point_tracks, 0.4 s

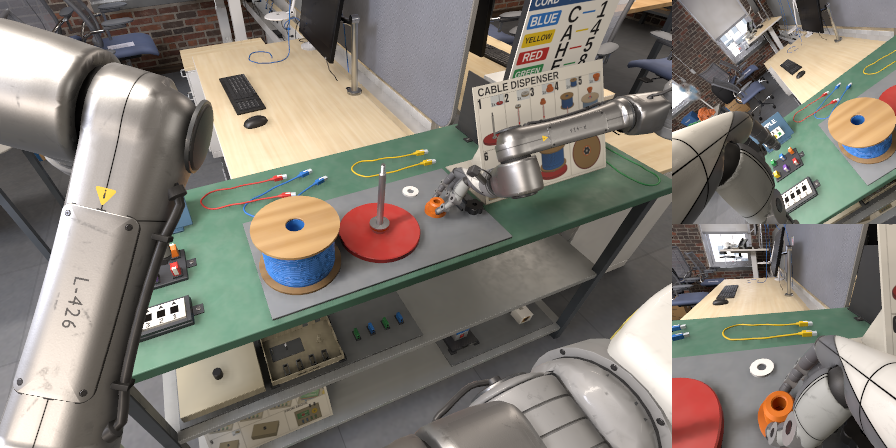R 262 -57 978, -54 58 61, 7 -69 72, 21, tips 14 22 134, 17 73 135, 7 47 78, -11 43 70. L -207 -8 463, 4 73 69, 36 63 -69, 74, tips 9 10 133, 16 -112 134, 7 -47 80, -11 -44 72. Base. Camera 1526, -3 -73 -69
0: (472.4, 169.6, 0.905)
1: (438.0, 206.0, 0.963)
2: (436.0, 195.6, 0.993)
3: (0.014, 0.022, 0.134)
4: (0.017, 0.073, 0.135)
5: (0.007, 0.047, 0.078)
6: (-0.011, 0.043, 0.070)
10: (123.6, 127.5, 0.381)
11: (167.2, 241.6, 0.431)
12: (162.8, 193.8, 0.495)
13: (0.009, 0.010, 0.133)
14: (0.016, -0.112, 0.134)
15: (0.007, -0.047, 0.080)
16: (-0.011, -0.044, 0.072)
base: (0.000, 0.000, 0.000)

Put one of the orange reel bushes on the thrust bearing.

0: (473.1, 157.3, 0.875)
1: (437.2, 193.7, 0.938)
2: (435.9, 187.1, 0.957)
3: (0.015, 0.037, 0.131)
4: (0.019, 0.057, 0.131)
5: (0.007, 0.047, 0.073)
6: (-0.011, 0.043, 0.066)
10: (123.7, 127.5, 0.380)
11: (167.2, 241.6, 0.431)
12: (162.8, 193.8, 0.495)
14: (0.017, -0.113, 0.135)
